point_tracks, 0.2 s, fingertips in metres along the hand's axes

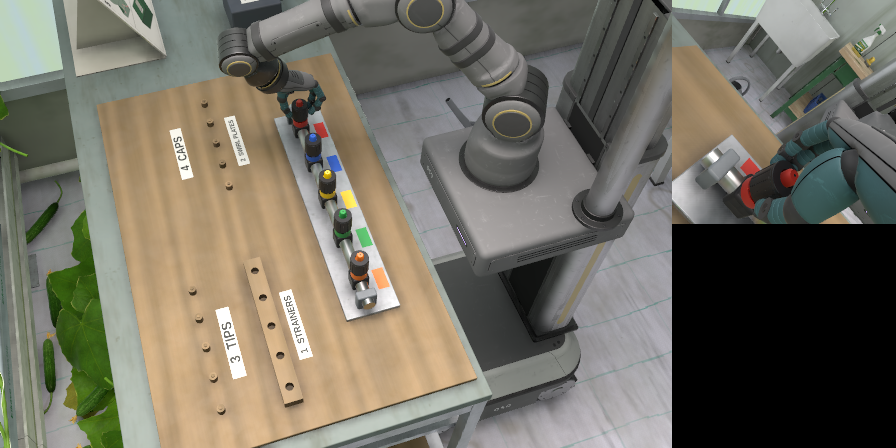R -67 -215 1414, 0 57 82, 93 -30 21, 29, tips 12 18 105, 20 60 106, 5 59 105. Base. Camera 1135, 0 -57 -82
0: (296.6, 60.6, 1.315)
1: (286.8, 111.9, 1.408)
2: (311.1, 104.8, 1.419)
3 thumb: (0.012, 0.018, 0.105)
4 index: (0.020, 0.060, 0.106)
5 middle: (0.005, 0.059, 0.105)
base: (0.000, 0.000, 0.000)

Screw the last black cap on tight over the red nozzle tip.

0: (295.9, 60.3, 1.314)
1: (288.3, 116.6, 1.401)
2: (308.5, 99.9, 1.425)
3 thumb: (0.013, 0.014, 0.105)
4 index: (0.020, 0.064, 0.106)
5 middle: (0.006, 0.063, 0.105)
